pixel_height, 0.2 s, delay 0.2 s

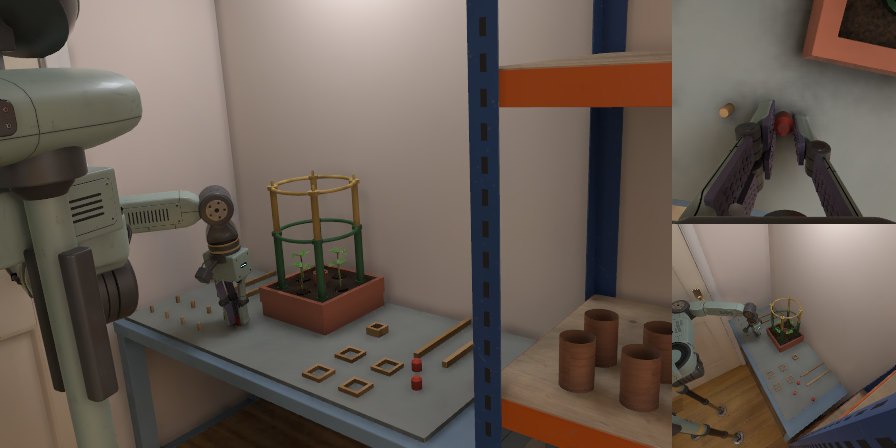R -243 511 1254, 6 99 10, 85 0 -53, 16. Base. Camera 543, -2 25 97, 100 7 0

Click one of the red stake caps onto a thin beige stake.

R238305052500499500484 B500500500
